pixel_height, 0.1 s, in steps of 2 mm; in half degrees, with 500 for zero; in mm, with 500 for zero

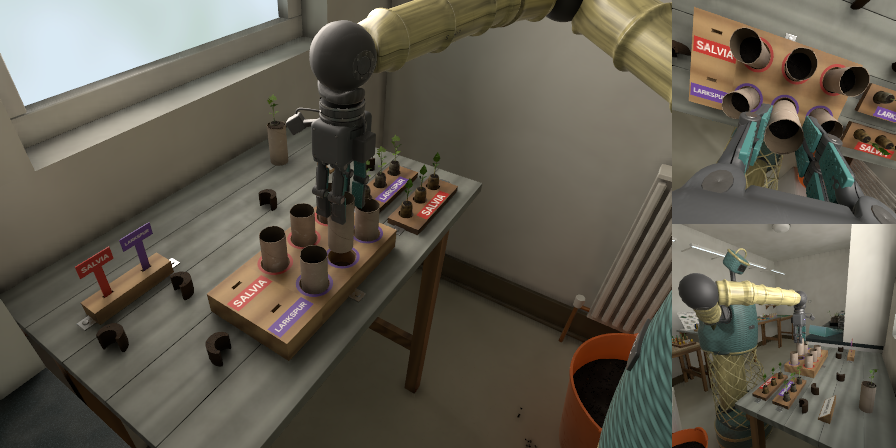R 6 438 607, -1 100 0, 58 0 81, 42. Camera 1451, 0 62 78, 100 0 0

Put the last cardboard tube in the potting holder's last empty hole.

R341209498500500499498
